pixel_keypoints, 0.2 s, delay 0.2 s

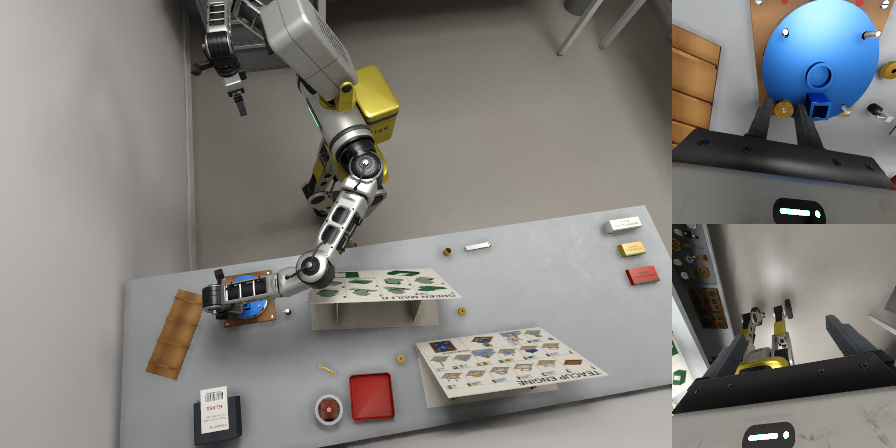R -308 -393 1220, -1 36 93, -40 -86 33, 110. L -328 271 1244, -1 35 93, 100 5 0, 31. Base. Camera 1329, 2 -36 -93

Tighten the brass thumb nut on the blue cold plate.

R391268500407334500394287500 L387616500402617505390635494 B500500500
